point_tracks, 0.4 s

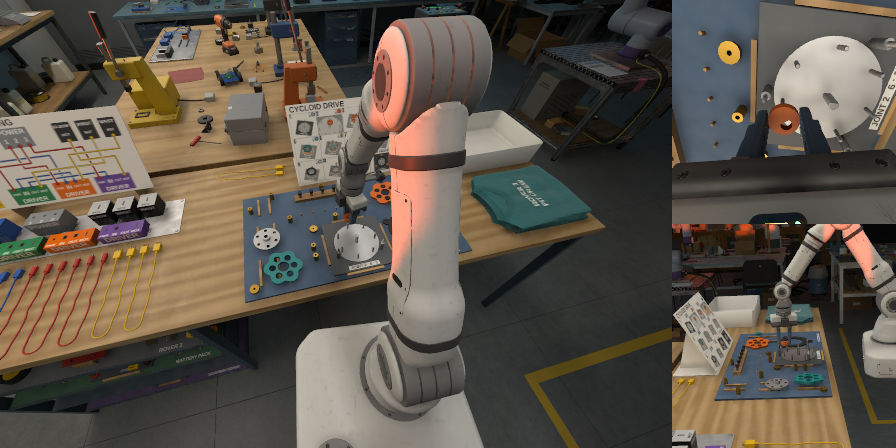R 44 -26 804, -1 61 79, 42 72 -55, 33. Base. Head -6 52. Camera 708, 0 -62 -79
0: (350.7, 188.5, 0.709)
1: (344.9, 209.5, 0.819)
2: (352.3, 220.9, 0.790)
base: (0.000, 0.000, 0.000)
head: (-0.112, 0.906)

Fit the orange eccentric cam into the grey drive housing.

0: (362.0, 203.3, 0.688)
1: (358.7, 226.4, 0.789)
2: (358.2, 231.4, 0.777)
